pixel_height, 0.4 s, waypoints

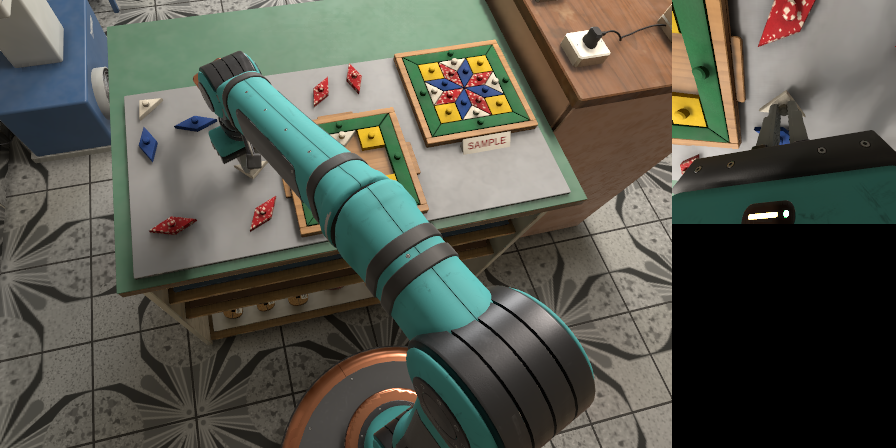R -134 773 481, 0 100 0, -84 0 -55, 12. Base. Camera 815, 4 91 41, 100 -5 0

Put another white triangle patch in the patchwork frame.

R271149086500530500488 B500500500
